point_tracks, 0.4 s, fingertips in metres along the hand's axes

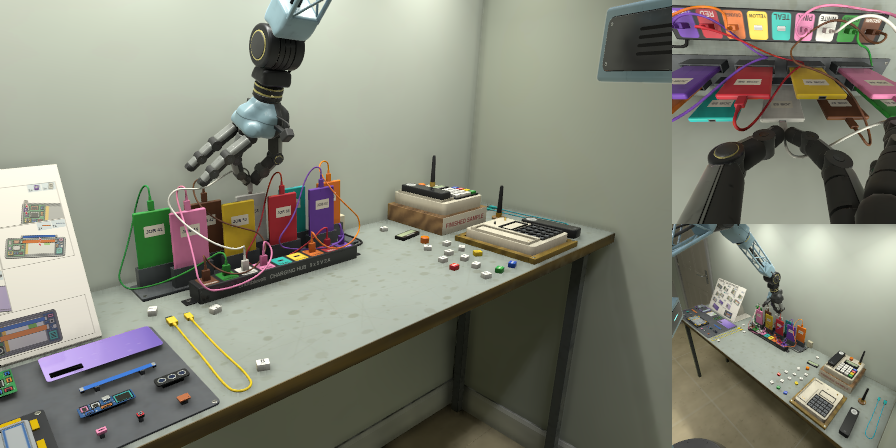R -185 -106 1072, -26 83 49, -78 11 -61, 0, tips 0 -11 175, 30 124 157, 0 11 178, -30 126 155. Base. Camera 1231, 0 -96 -29
0: (260.7, 123.2, 1.014)
1: (254.6, 174.2, 1.078)
2: (246.5, 174.7, 1.066)
3 thumb: (0.000, -0.011, 0.175)
4 index: (0.030, 0.124, 0.157)
5 middle: (0.000, 0.011, 0.178)
6 ring: (-0.030, 0.126, 0.155)
base: (0.000, 0.000, 0.000)

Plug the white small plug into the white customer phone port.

0: (260.0, 124.4, 1.019)
1: (255.0, 175.9, 1.082)
2: (246.8, 176.4, 1.069)
3 thumb: (0.000, -0.010, 0.174)
4 index: (0.030, 0.125, 0.157)
5 middle: (0.000, 0.005, 0.175)
6 ring: (-0.030, 0.126, 0.156)
